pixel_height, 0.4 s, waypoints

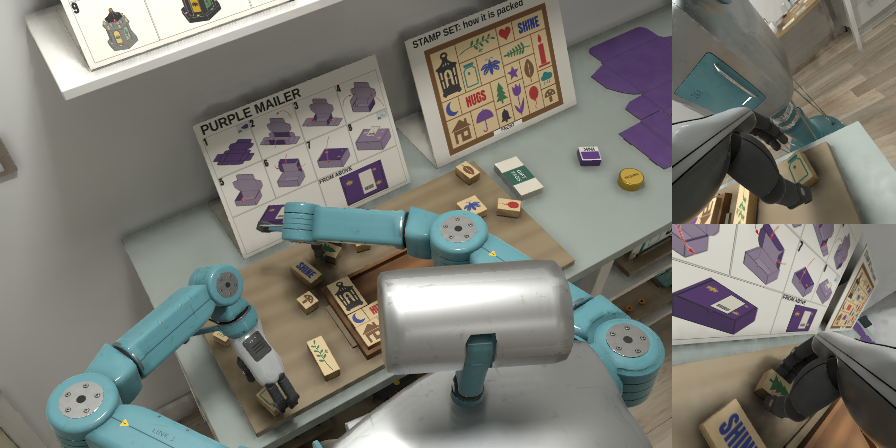R -72 1136 915, 0 100 0, 46 0 89, 27, tips 15 24 124, 21 65 125, 4 66 125. L -173 1109 582, -1 100 -1, -72 0 69, 66, tips 16 -6 125, 21 -87 125, 4 -87 126. Base. Camera 1182, -4 76 65, 100 5 0

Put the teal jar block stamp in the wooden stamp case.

R327239072500500500485t501512498i499491498m500496499 L266390073500500500499t500499500i500500500m500500500 B500500500
